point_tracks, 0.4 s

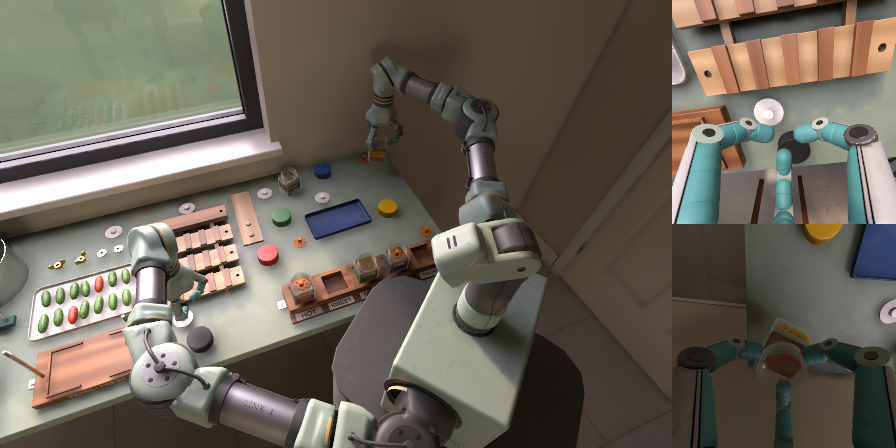R 139 -262 1268, 0 64 76, -100 -5 3, 45, tips 0 -33 136, 25 14 132, -26 14 132. L -365 194 952, -1 65 76, 73 -51 45, 25, tips 0 21 133, 18 -10 133, -17 -10 133. Base. Camera 929, 1 -65 -76
0: (381.3, 110.0, 1.176)
1: (387.8, 142.5, 1.266)
2: (367.8, 141.7, 1.269)
3: (0.000, -0.033, 0.136)
4: (0.025, 0.014, 0.132)
5: (-0.026, 0.014, 0.132)
10: (169.6, 275.9, 0.861)
11: (193.2, 297.3, 0.962)
12: (176.7, 308.4, 0.942)
13: (0.000, 0.021, 0.133)
14: (0.018, -0.010, 0.133)
15: (-0.017, -0.010, 0.133)
base: (0.000, 0.000, 0.000)

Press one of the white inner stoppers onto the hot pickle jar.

0: (381.4, 109.9, 1.175)
1: (385.6, 142.3, 1.266)
2: (370.2, 141.7, 1.267)
3: (0.000, -0.017, 0.127)
4: (0.008, 0.006, 0.123)
5: (-0.009, 0.004, 0.122)
10: (160.6, 282.7, 0.873)
11: (184.0, 302.8, 0.975)
12: (168.3, 314.7, 0.954)
14: (0.017, -0.010, 0.133)
base: (0.000, 0.000, 0.001)
